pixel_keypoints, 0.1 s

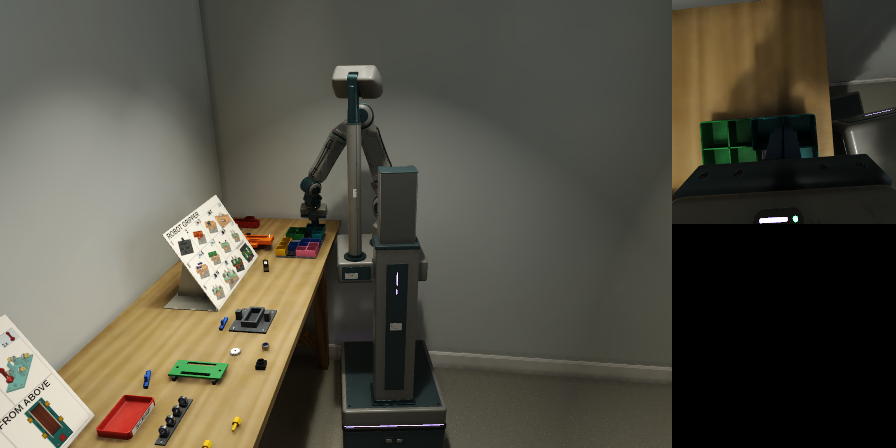R -91 14 2007, 6 76 65, 99 3 -13, 1. Base. Camera 771, -2 -93 -35

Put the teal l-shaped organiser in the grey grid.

R476473500478504500480504501 B500500500
